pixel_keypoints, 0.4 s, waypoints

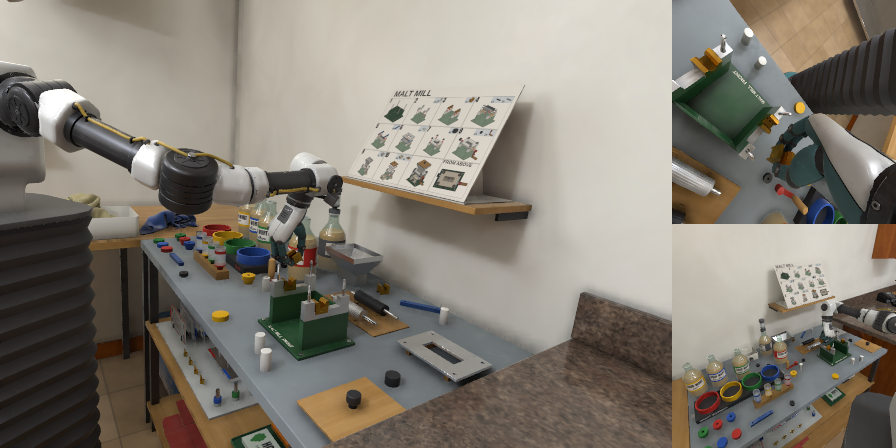R -104 81 1049, 15 76 63, -75 50 -43, 18, tips 15 31 125, 24 63 126, 7 64 125, -10 43 56, -22 42 51. Base. Camera 471, 8 -97 -22

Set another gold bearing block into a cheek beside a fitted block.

R468488458477543460473552458t502518494i498490497m499493496r499500501l500500500 B500501500
